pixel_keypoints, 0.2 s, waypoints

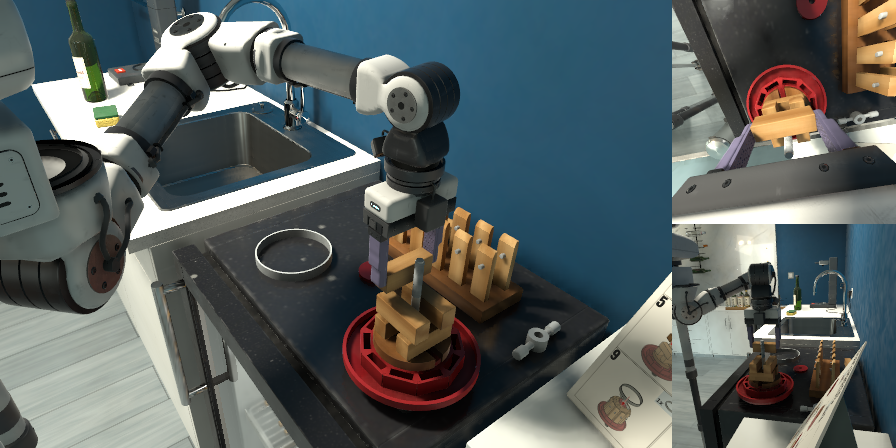R 91 52 659, 0 84 54, 82 -31 48, 79. Base. Camera 568, 0 -84 -54

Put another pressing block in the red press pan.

R575440502543578506592543498 B500500500
